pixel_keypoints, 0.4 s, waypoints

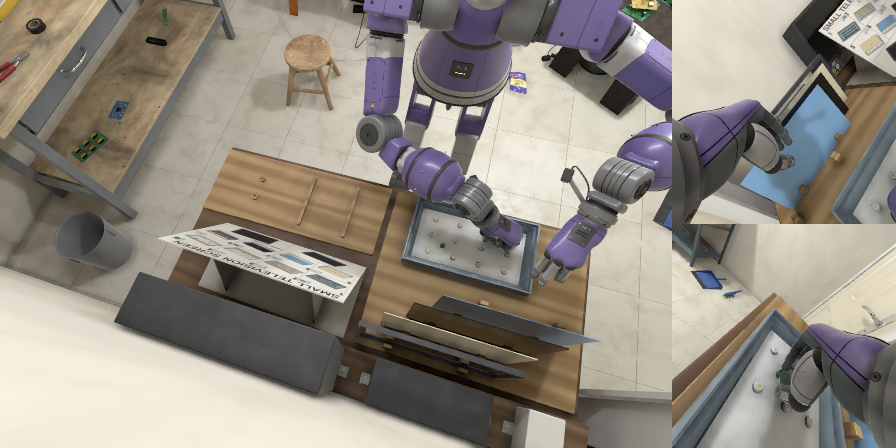R 427 55 1012, 8 53 84, 95 22 -23, 0, tips 18 36 104, 19 53 106, 7 44 66, -10 42 59. L 426 98 786, -3 66 75, 68 -53 50, 15, tips 15 -32 125, 23 -62 125, 6 -61 125, -10 -40 66. Camera 1853, -7 -38 -92

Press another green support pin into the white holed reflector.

R673492496t500498500i500502500m500500500r500500500 L734515499708565497702577501t500500500i500500500m500501499r500500500
